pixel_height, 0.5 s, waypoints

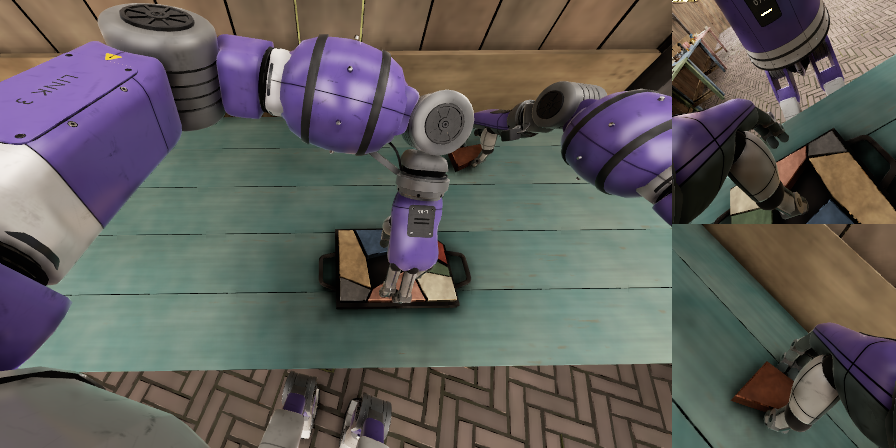R 319 454 464, -1 100 2, -32 -2 95, 45, tips 15 15 124, 24 76 125, 7 74 126, -10 41 66. L 84 398 152, -9 100 0, 0 0 100, 71, tips 15 -4 125, 24 -89 126, 6 -90 125, -10 -40 66. Base. Head 15 60. Camera 475, 0 86 50, 100 0 0

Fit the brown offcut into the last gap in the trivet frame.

R467151021500499500483t501513498i499494499m500495498r500500495 L334210107515586535501t500500500i500500500r500500500 B501499500 E500499
